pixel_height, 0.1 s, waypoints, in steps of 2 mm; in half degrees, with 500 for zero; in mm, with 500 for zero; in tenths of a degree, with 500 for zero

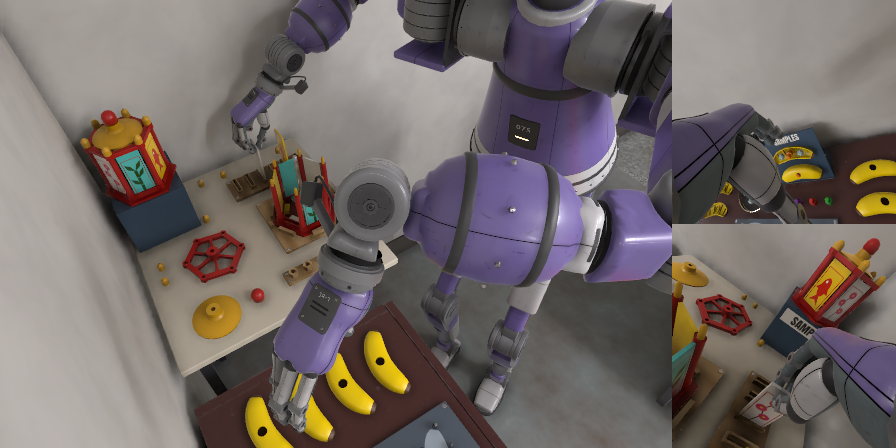R -255 718 899, -7 100 -4, -86 -9 -49, 2, tips 16 38 123, 23 55 125, 6 55 124, -10 40 66. L -68 518 244, 0 100 0, 61 0 79, 96, tips 15 12 123, 21 -106 124, 4 -106 125, -13 -107 122. Base. Camera 1632, -6 75 66, 100 8 0

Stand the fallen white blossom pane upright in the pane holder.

R253143461500499500498t502520492i498489496m499489495r500500497 L314365557 B500500500
